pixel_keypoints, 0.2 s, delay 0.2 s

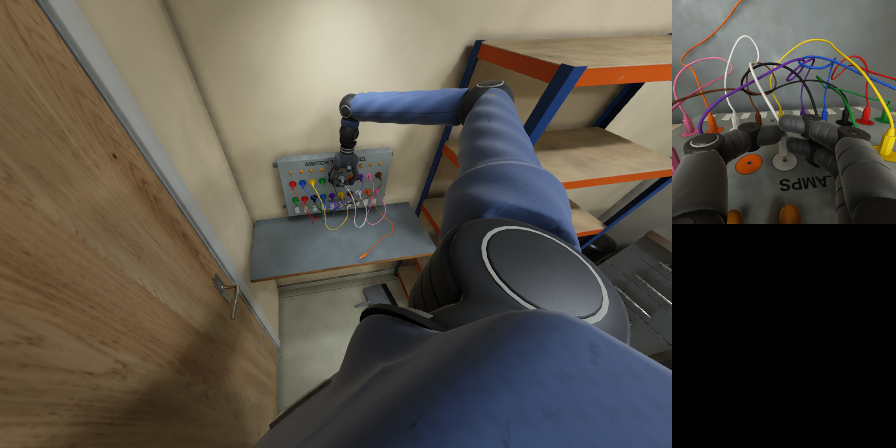R 33 -191 1088, -7 66 75, -99 1 -10, 0, tips 0 -14 158, 15 3 160, -15 14 161. Base. Head -44 46. Camera 914, 0 -69 -73

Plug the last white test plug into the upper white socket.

R508407503t500520487i500485490m500481489 B500500500
